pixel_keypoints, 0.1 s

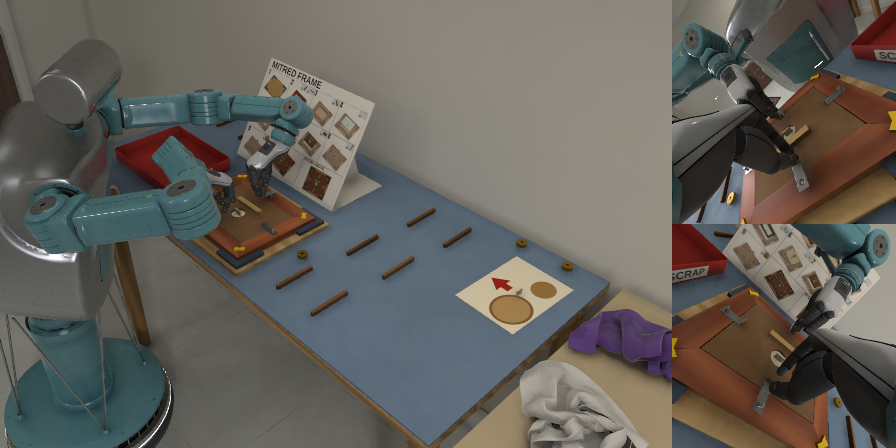R -289 -33 1610, -1 82 57, 78 -35 51, 4, tips 15 33 124, 16 61 125, 6 44 74. L -196 -86 1684, -7 87 49, 69 -31 65, 0, tips 15 -39 125, 16 -52 126, 6 -44 66. Base. Camera 973, 0 -81 -58

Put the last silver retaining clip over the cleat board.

R378416500378482499388475501t500500500i500500500m500500500 L424387500t502493498i501507498m500500500 B500500500
